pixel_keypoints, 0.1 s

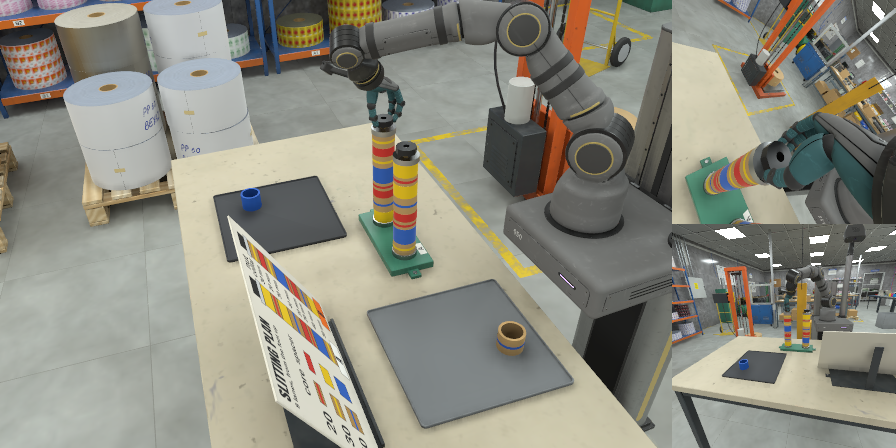R 103 -227 1278, 5 81 59, 77 -41 49, 33, tips 11 16 104, 18 61 105, 3 61 106. Base. Camera 1646, -5 -81 -59

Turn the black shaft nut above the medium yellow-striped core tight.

R546261500535347501557335499t501499500i500502500m500502500 B500500500
